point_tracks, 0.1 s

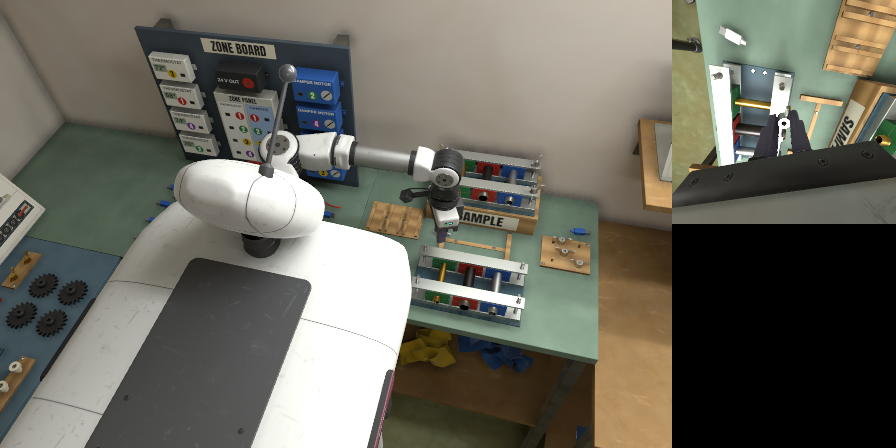R 253 24 1328, 8 64 77, -10 -76 64, 16. Base. Camera 2034, -8 -64 -76
0: (442.5, 200.1, 1.236)
1: (440.7, 238.8, 1.317)
2: (437.4, 227.3, 1.340)
base: (0.000, 0.000, 0.000)

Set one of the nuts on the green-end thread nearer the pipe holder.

0: (430.0, 201.3, 1.242)
1: (428.0, 237.4, 1.327)
2: (426.3, 231.0, 1.340)
